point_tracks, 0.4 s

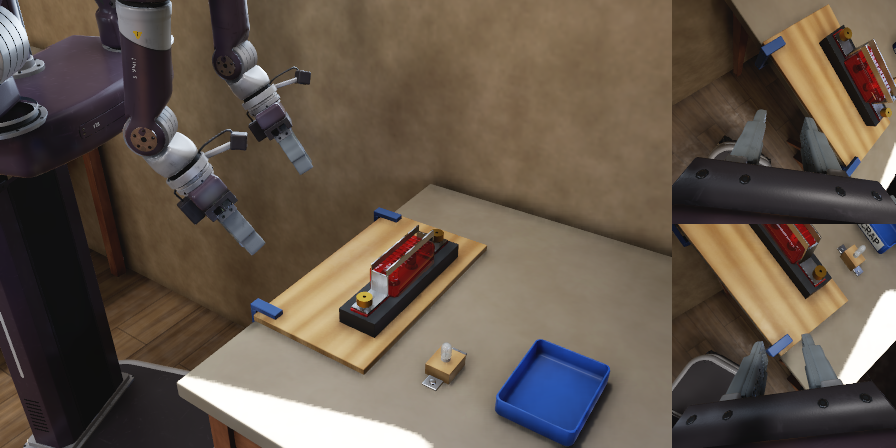R -135 24 1070, 57 71 40, 38 20 -90, 43. L -62 -114 1289, 53 81 26, 8 26 -96, 43. Base. Camera 723, -3 -85 -53
0: (197.3, 181.7, 1.022)
1: (242.6, 234.2, 1.098)
2: (253.5, 243.3, 1.042)
10: (266.1, 107.6, 1.257)
11: (302.5, 165.2, 1.258)
12: (301.4, 159.3, 1.319)
base: (0.000, 0.000, 0.000)

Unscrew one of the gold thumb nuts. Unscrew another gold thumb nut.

0: (199.3, 181.9, 1.022)
1: (244.2, 234.4, 1.099)
2: (255.2, 243.6, 1.043)
10: (267.6, 108.1, 1.258)
11: (303.8, 165.6, 1.259)
12: (302.7, 159.7, 1.320)
base: (0.095, 0.065, -0.168)
